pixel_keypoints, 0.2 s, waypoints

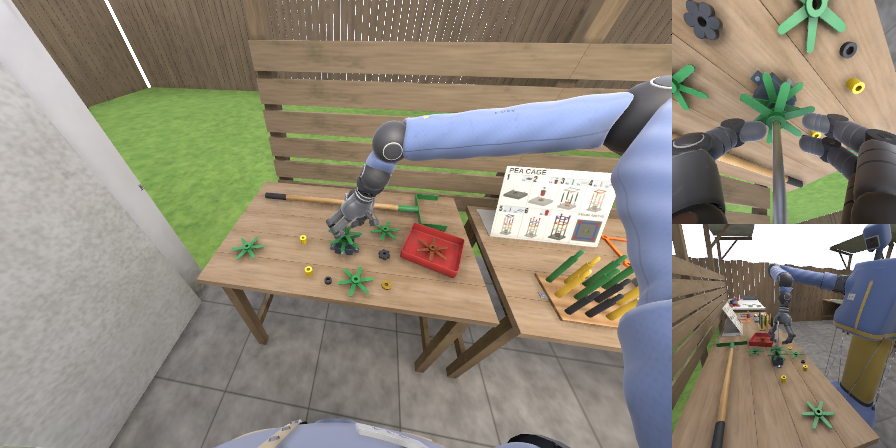R 35 17 789, -25 55 80, -83 30 -47, 40, tips 0 -32 159, 15 30 160, -15 30 160. Base. Head 1 43. Camera 683, 0 -73 -69

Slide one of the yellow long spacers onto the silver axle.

R516479463511507465499514472t500500500i500500500m500501500 B500500500 E499500
